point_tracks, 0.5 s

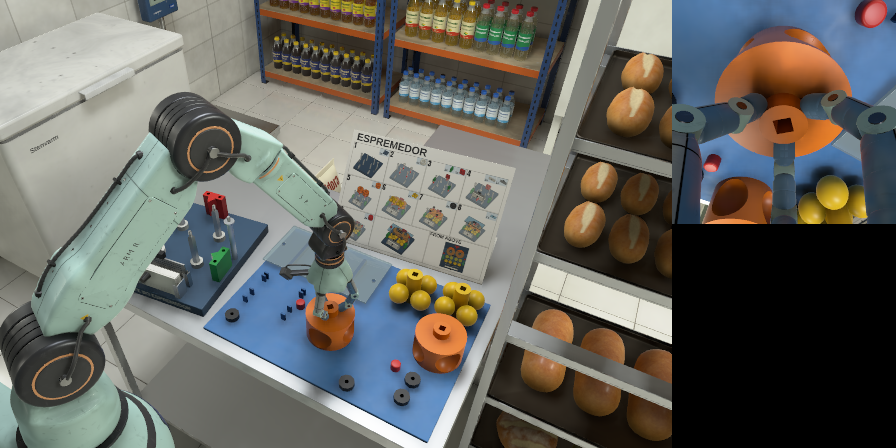R -14 184 1201, 0 75 66, 43 -59 68, 30, tips 0 -23 145, 19 11 145, -21 12 145. Base. Camera 1022, 1 -75 -66
0: (328.6, 268.4, 1.122)
1: (323.7, 314.3, 1.184)
2: (333.7, 298.5, 1.218)
3: (0.000, -0.023, 0.145)
4: (0.019, 0.011, 0.145)
5: (-0.021, 0.012, 0.145)
base: (0.000, 0.000, 0.000)

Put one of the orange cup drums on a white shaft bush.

0: (315.3, 233.2, 1.093)
1: (311.8, 279.4, 1.161)
2: (321.0, 269.5, 1.183)
3: (0.000, -0.006, 0.138)
4: (-0.002, -0.002, 0.133)
5: (0.000, 0.000, 0.134)
